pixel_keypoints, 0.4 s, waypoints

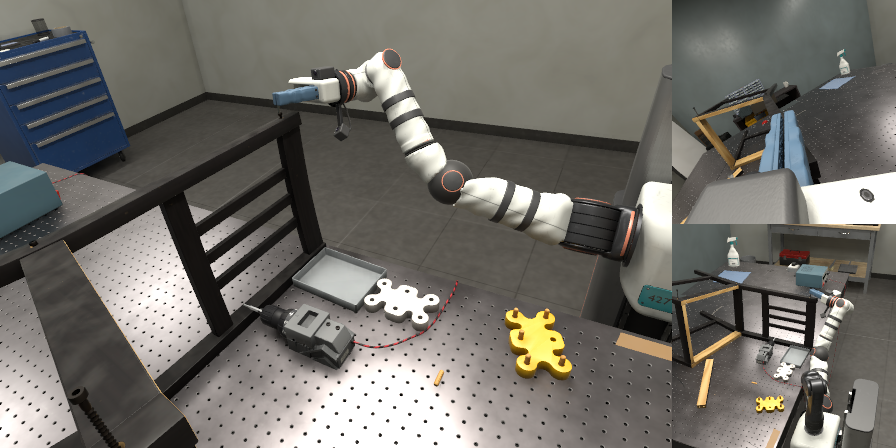R -100 -232 824, -80 31 -51, -59 -27 76, 3. Camera 627, -10 -82 -56

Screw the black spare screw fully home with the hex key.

R499295495448314504443313499
